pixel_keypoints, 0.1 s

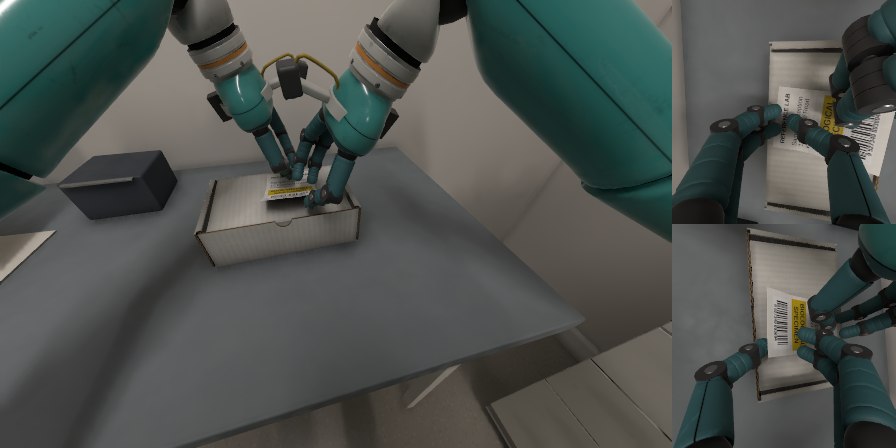R -36 -53 309, -49 54 69, -22 -84 50, 29, tips 0 -24 145, 12 23 147, -12 22 147. L -80 -94 369, 26 55 79, 25 76 -61, 5, tips 0 11 145, 12 -11 146, -12 -10 146. Base. Head -14 42. Camera 1024, 0 -75 -67

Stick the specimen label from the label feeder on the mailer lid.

R518321509477464494470422507t500500500i500500500m500501500 L411321536453438504450412543t500511504i500500500m500477507 E500500
